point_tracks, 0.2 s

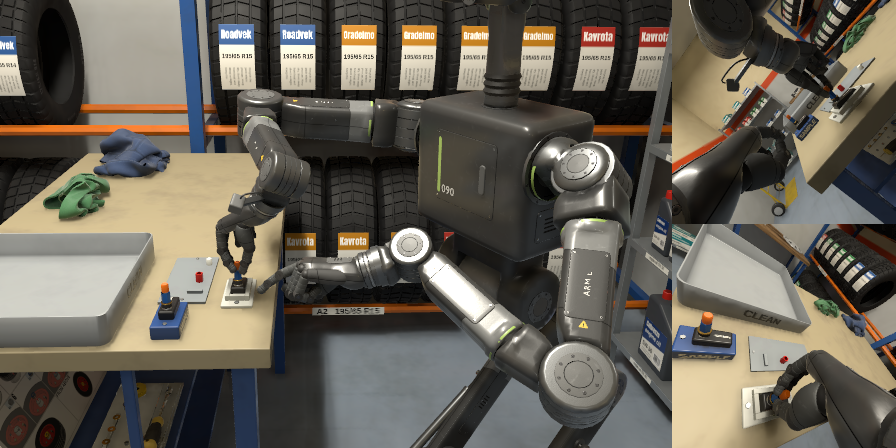R -185 80 1178, -1 93 37, -83 -22 51, 8, tips 15 35 124, 23 51 123, 7 65 126, -11 43 56, -22 42 51. L -72 146 1036, -56 81 17, 82 57 4, 0, tips 32 -78 95, 29 -110 122, 5 -40 64, -10 -38 59, -22 -37 55. Base. Camera 580, 1 -93 -37
0: (233.6, 205.6, 1.133)
1: (242.3, 267.3, 1.171)
2: (231.2, 263.5, 1.185)
3: (0.015, 0.035, 0.124)
4: (0.023, 0.051, 0.123)
5: (0.007, 0.065, 0.126)
6: (-0.011, 0.043, 0.056)
7: (-0.022, 0.042, 0.051)
10: (332.2, 253.1, 1.017)
11: (296.4, 314.5, 1.037)
12: (286.4, 307.8, 1.036)
13: (0.032, -0.078, 0.095)
14: (0.029, -0.110, 0.122)
15: (0.005, -0.040, 0.064)
16: (-0.010, -0.038, 0.059)
17: (-0.022, -0.037, 0.055)
base: (0.000, 0.000, 0.000)

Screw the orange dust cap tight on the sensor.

0: (233.5, 205.6, 1.133)
1: (245.7, 268.4, 1.167)
2: (227.7, 262.4, 1.190)
3: (0.014, 0.028, 0.124)
4: (0.024, 0.070, 0.125)
5: (0.007, 0.068, 0.125)
6: (-0.011, 0.041, 0.062)
7: (-0.021, 0.040, 0.054)
10: (332.1, 253.0, 1.017)
11: (296.3, 314.5, 1.037)
12: (286.4, 307.7, 1.036)
13: (0.032, -0.078, 0.094)
16: (-0.010, -0.038, 0.058)
